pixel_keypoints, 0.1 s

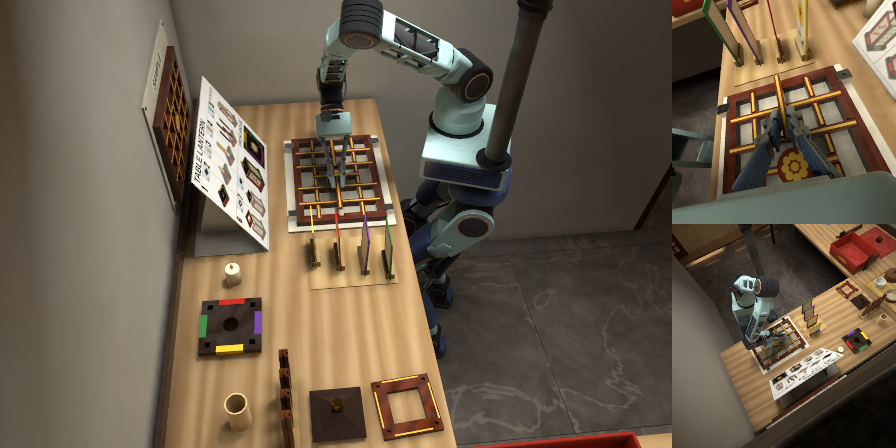R 4 -119 1597, 8 100 1, -100 8 -5, 11. Base. Camera 1173, 0 -67 -74

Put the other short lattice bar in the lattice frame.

R497374503505438503498439503 B500500500
